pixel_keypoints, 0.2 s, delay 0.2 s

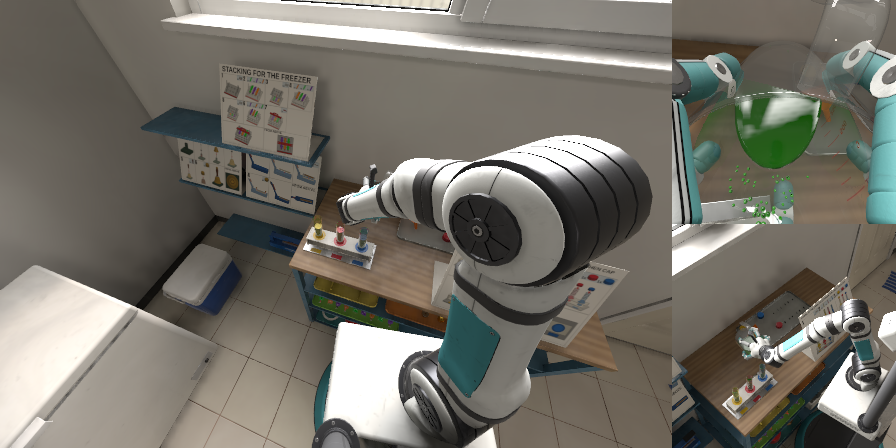R 159 -93 788, 46 -22 86, 47 88 -3, 107, tips 0 -59 146, 55 -19 146, 36 48 147, -39 52 147, -58 -19 146. Base. Camera 819, 0 -61 -79

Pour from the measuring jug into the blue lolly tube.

R533463502536438504550479502t500536491i452513482m474459484r528456486l550516482 B500500500
